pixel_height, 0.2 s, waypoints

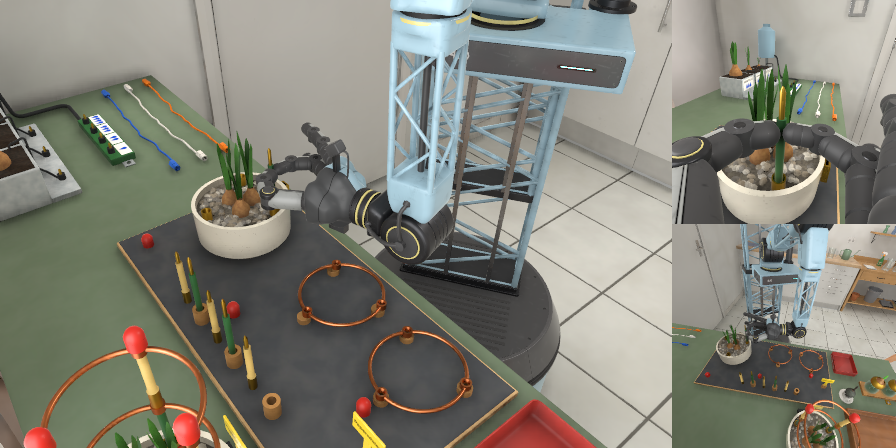R -111 520 801, -81 1 59, 59 0 81, 2, tips 0 -16 158, 30 104 173, 0 9 160, -30 101 174. Camera 684, -1 62 78, 100 1 0

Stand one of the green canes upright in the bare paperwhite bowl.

R272177150500500500498t500503499i500500500m500496498r500500500
